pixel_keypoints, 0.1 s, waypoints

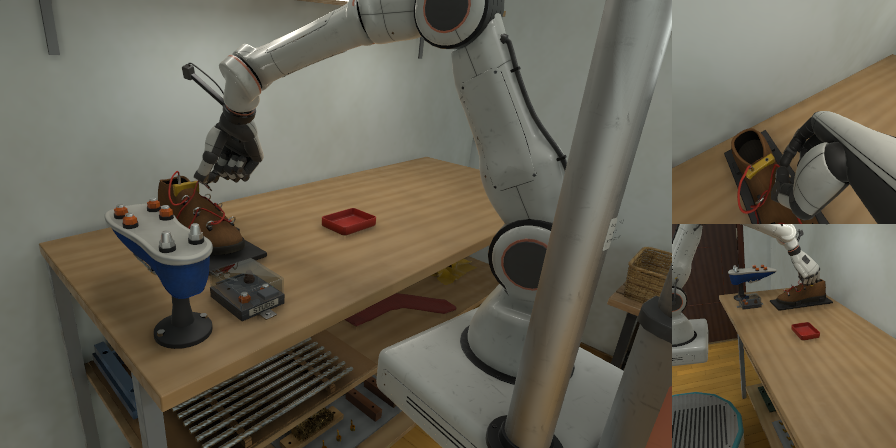R -296 -88 1035, -50 85 15, 15 -8 99, 0, tips 26 53 155, 27 75 157, 9 63 92, -15 60 82, -31 58 75. Base. Camera 445, 4 -93 -37

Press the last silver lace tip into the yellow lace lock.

R386373479362443500368442498t500504499i501496498m500500501r500500500l501500500 B500500500
